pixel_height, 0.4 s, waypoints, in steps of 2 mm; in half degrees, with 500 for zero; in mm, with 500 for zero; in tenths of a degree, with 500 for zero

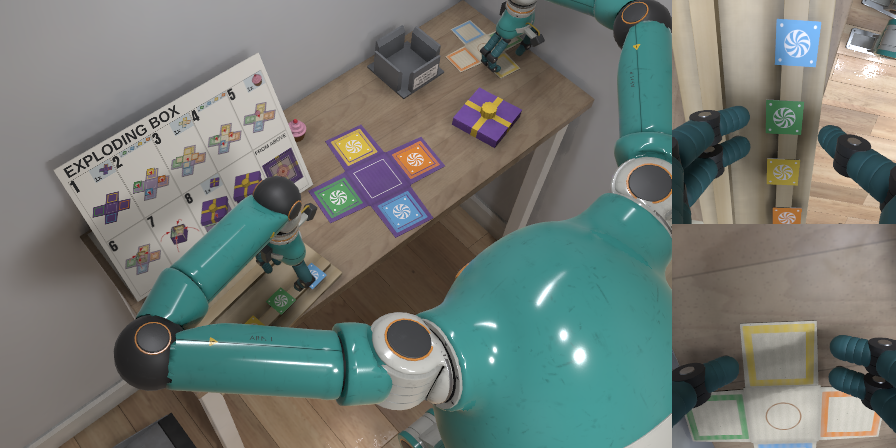R 384 1209 1180, 1 100 -1, -84 0 -55, 57, tips 0 -38 136, 12 37 137, -12 37 137. L -92 1140 597, -1 100 0, 75 0 -66, 47, tips 0 32 145, 12 -31 147, -12 -31 147. Base. Camera 2021, 0 85 52, 100 0 0

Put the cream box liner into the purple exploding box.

R503066392500502501501t500499501i500500500m500500500 L284272440500500500501t500500500i500500500m500500500
